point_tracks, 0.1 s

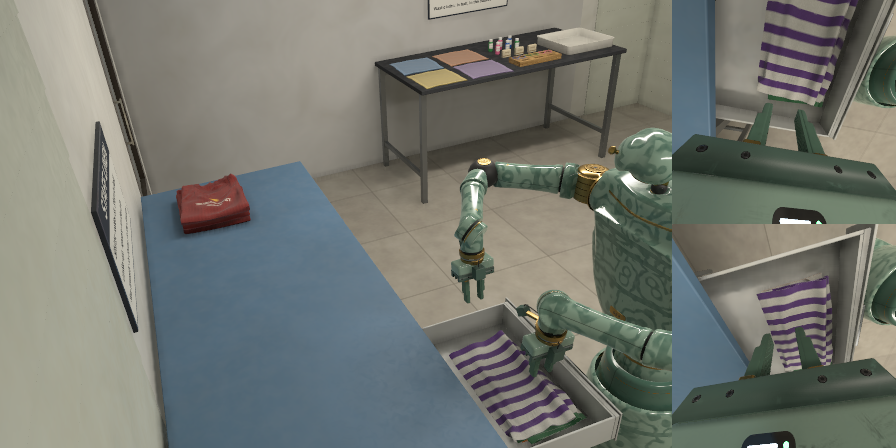R 396 208 1691, 13 90 41, 94 -24 23, 32. L 501 353 1436, 6 78 62, 95 -24 22, 32. Base. Camera 1986, -9 -85 -51
0: (471.2, 258.6, 1.643)
1: (464.7, 297.7, 1.685)
2: (480.7, 292.9, 1.697)
10: (548.3, 334.8, 1.362)
11: (549.3, 364.4, 1.441)
12: (530.7, 370.7, 1.430)
base: (0.000, 0.000, 0.000)

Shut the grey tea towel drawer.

0: (491.8, 260.3, 1.628)
1: (486.5, 298.4, 1.675)
2: (496.3, 295.7, 1.682)
10: (557.0, 336.3, 1.348)
11: (562.1, 366.7, 1.425)
12: (536.3, 373.4, 1.415)
